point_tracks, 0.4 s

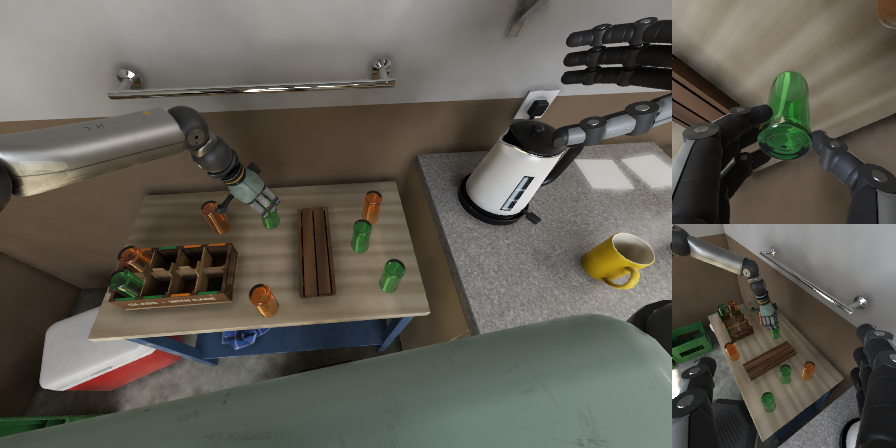R 264 -144 297, -79 -11 60, 45 -78 44, 126, tips 0 -75 145, 23 74 147, 0 74 147, -23 74 147. L -204 -59 771, 22 37 90, -75 -52 40, 45, tips 0 33 144, 23 -19 146, 0 -30 146, -23 -18 146. Base. Camera 711, 0 -55 -83
0: (768.7, 64.9, 0.225)
1: (571.9, 133.2, 0.265)
2: (579.8, 57.0, 0.329)
3: (0.000, -0.075, 0.145)
4: (0.023, 0.074, 0.147)
5: (0.000, 0.074, 0.147)
6: (-0.023, 0.074, 0.147)
10: (240.3, 180.6, 0.662)
11: (255.7, 196.7, 0.784)
12: (270.5, 208.0, 0.758)
13: (0.000, 0.033, 0.144)
14: (0.023, -0.019, 0.146)
15: (0.000, -0.030, 0.146)
16: (-0.023, -0.018, 0.146)
base: (0.000, 0.000, 0.000)

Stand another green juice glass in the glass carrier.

0: (769.0, 65.0, 0.224)
1: (572.1, 133.2, 0.265)
2: (580.0, 57.0, 0.329)
10: (212.4, 173.9, 0.605)
11: (235.3, 193.6, 0.724)
12: (247.1, 203.0, 0.704)
13: (0.000, 0.017, 0.140)
14: (0.023, -0.010, 0.144)
15: (0.000, -0.022, 0.145)
16: (-0.023, -0.009, 0.144)
